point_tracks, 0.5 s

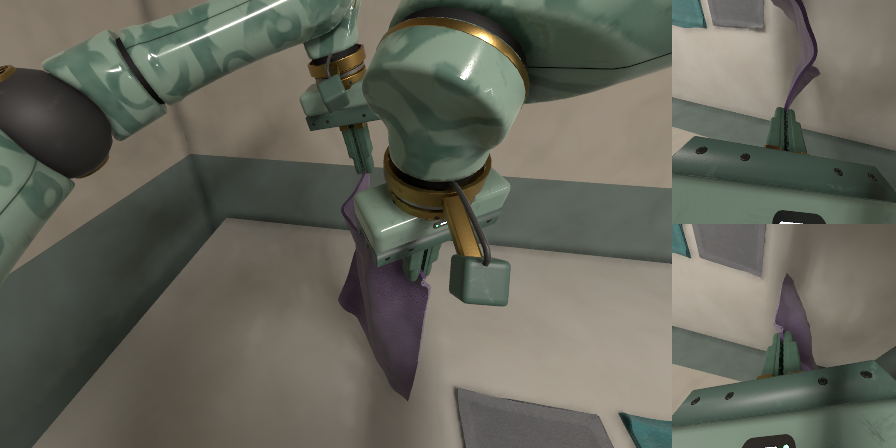R 89 46 311, 14 61 78, -94 33 -9, 3. L 43 -91 431, 29 72 63, -91 1 41, 2. Base. Head 10 36. Camera 1426, 0 -81 -59
0: (429.0, 187.9, 0.217)
1: (425.2, 261.5, 0.312)
2: (406.4, 268.7, 0.310)
10: (341.2, 80.9, 0.355)
11: (356.2, 163.5, 0.435)
12: (370.3, 162.1, 0.426)
base: (0.000, 0.000, 0.000)
head: (0.175, 0.629)

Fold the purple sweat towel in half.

0: (417.2, 173.6, 0.201)
1: (439.4, 270.4, 0.278)
2: (419.1, 277.1, 0.279)
10: (347.7, 91.1, 0.363)
11: (364.9, 172.5, 0.436)
12: (377.9, 168.4, 0.432)
head: (0.177, 0.629)
